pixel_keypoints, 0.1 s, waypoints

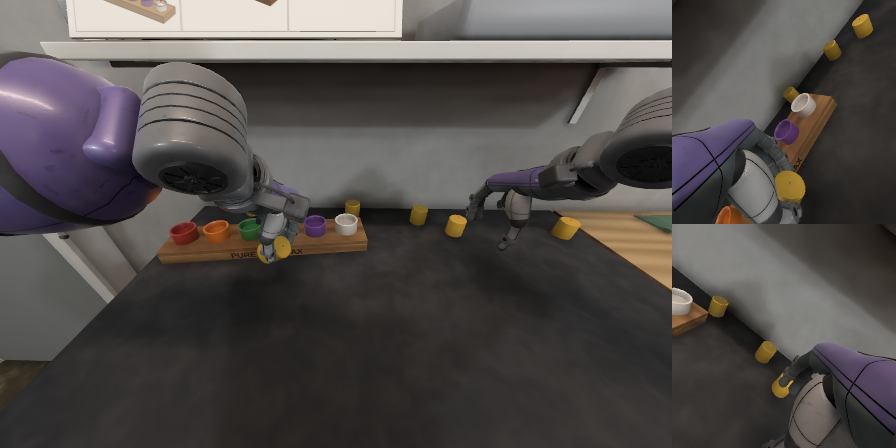R 275 6 406, 0 77 64, -8 -64 76, 65, tips 15 6 124, 24 87 125, 7 86 125, -10 41 66. L -93 34 363, -18 77 61, -28 55 -79, 32, tips 15 -22 124, 23 -69 126, 6 -69 125, -10 -42 56. Base. Head 0 35. Camera 335, 0 -82 -57

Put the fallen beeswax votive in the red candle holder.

R685412501664527506638484496t500500500i500499500m499499500r500500499 L422423513424536523436514492t501485496i499507499m499508498r500501501 B500500500
